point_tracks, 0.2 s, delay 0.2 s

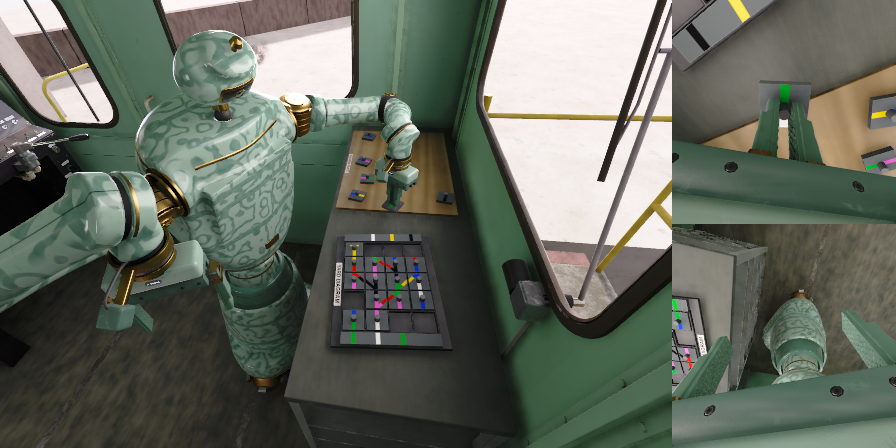R -226 133 473, 5 71 70, -96 23 -17, 110. L 167 -70 905, 5 72 69, -68 -48 56, 11. Base. Camera 662, -5 -72 -69
0: (149.9, 260.6, 0.390)
1: (230.0, 298.4, 0.484)
2: (141.5, 322.4, 0.463)
10: (395.9, 163.9, 0.822)
11: (388.3, 196.8, 0.914)
12: (396.6, 201.5, 0.896)
base: (0.000, 0.000, 0.000)

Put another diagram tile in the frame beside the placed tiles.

0: (149.8, 260.8, 0.390)
1: (230.0, 298.5, 0.484)
2: (141.5, 322.6, 0.463)
10: (384.0, 183.9, 0.764)
11: (378.0, 218.5, 0.851)
12: (384.8, 220.7, 0.843)
